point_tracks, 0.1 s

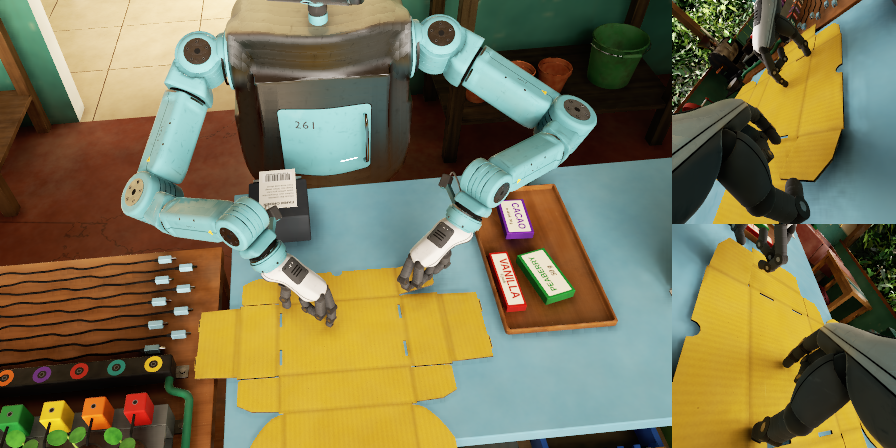R -48 160 1113, 4 70 72, 87 33 -37, 52, tips 12 -1 124, 15 89 125, 6 43 74. L 162 107 1141, -3 73 68, 77 -42 49, 30, tips 15 -15 108, 16 -77 107, 6 -43 74. Base. Camera 1796, -4 -68 -73
0: (303.6, 268.6, 1.027)
1: (292.1, 303.5, 1.127)
2: (325.5, 318.7, 1.100)
3: (0.012, -0.001, 0.124)
4: (0.015, 0.089, 0.125)
5: (0.006, 0.043, 0.074)
10: (430.8, 234.1, 1.059)
11: (431.1, 274.3, 1.153)
12: (412.2, 286.8, 1.128)
13: (0.015, -0.015, 0.108)
14: (0.016, -0.077, 0.107)
15: (0.006, -0.043, 0.074)
base: (0.000, 0.000, 0.000)

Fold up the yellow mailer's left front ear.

0: (304.3, 276.8, 1.043)
1: (295.9, 311.0, 1.141)
2: (322.4, 323.2, 1.120)
3: (0.017, 0.009, 0.125)
4: (0.017, 0.096, 0.124)
10: (422.2, 231.1, 1.049)
11: (419.1, 273.9, 1.139)
12: (406.6, 282.1, 1.122)
13: (0.021, -0.021, 0.103)
